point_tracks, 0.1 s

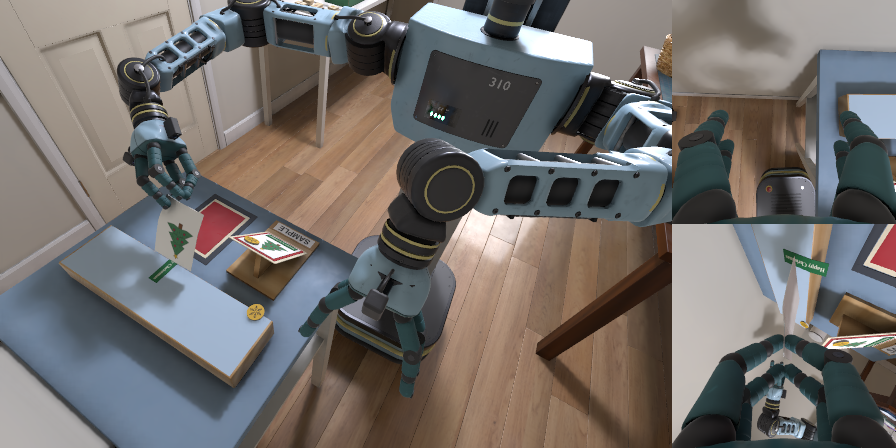R -274 -47 579, 36 92 -14, 44 -3 90, 0, tips 19 -6 131, 19 7 130, -19 6 130, -19 -6 130. L 30 148 412, -30 87 39, -87 -42 26, 112, tips 19 66 131, 19 -66 131, -19 -66 131, -19 67 131. Base. Camera 605, 9 -66 -75
0: (154.3, 133.3, 0.596)
1: (168.8, 195.4, 0.570)
2: (179.0, 195.9, 0.588)
3: (0.019, -0.006, 0.131)
4: (0.019, 0.007, 0.130)
5: (-0.019, 0.006, 0.130)
6: (-0.019, -0.006, 0.130)
10: (396.8, 263.6, 0.365)
11: (313.7, 318.5, 0.429)
12: (410.5, 374.2, 0.395)
13: (0.019, 0.066, 0.131)
14: (0.019, -0.066, 0.131)
15: (-0.019, -0.066, 0.131)
16: (-0.019, 0.067, 0.131)
base: (0.000, 0.000, 0.000)

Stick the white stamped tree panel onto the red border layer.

0: (152.5, 121.9, 0.632)
1: (169.1, 181.1, 0.615)
2: (179.4, 180.5, 0.631)
3: (0.019, 0.001, 0.128)
4: (0.019, -0.003, 0.126)
5: (-0.019, -0.004, 0.126)
6: (-0.019, 0.004, 0.126)
10: (396.9, 263.9, 0.365)
11: (313.7, 318.7, 0.429)
12: (410.4, 374.5, 0.395)
13: (0.019, 0.067, 0.131)
base: (0.000, 0.000, -0.001)
